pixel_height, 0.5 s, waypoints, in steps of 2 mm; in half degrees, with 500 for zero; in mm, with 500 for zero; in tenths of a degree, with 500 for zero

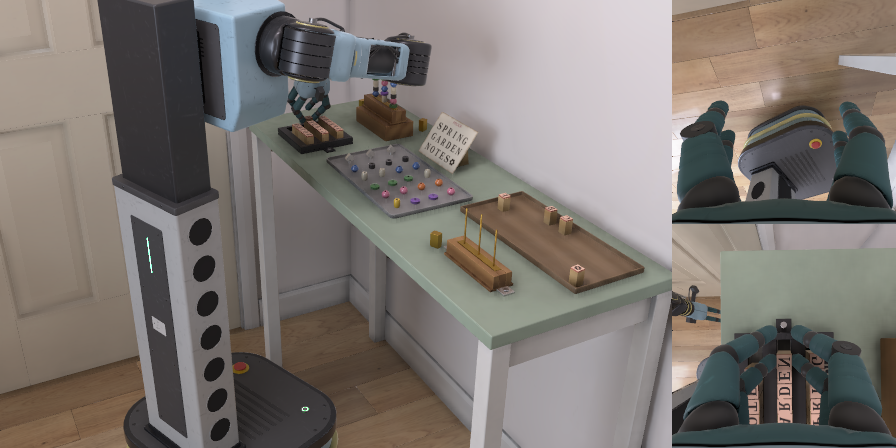R -86 752 2014, -21 88 42, 90 0 43, 14, tips 19 -15 131, 19 15 131, -19 15 131, -19 -15 131. L -452 1162 1970, 0 100 0, 96 0 30, 112, tips 19 66 131, 19 -66 131, -19 -66 131, -19 66 131. Base. Camera 1626, -1 47 88, 100 1 0

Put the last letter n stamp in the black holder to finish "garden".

R305113435500500500501i500500500m500494498r500506498 B500500500
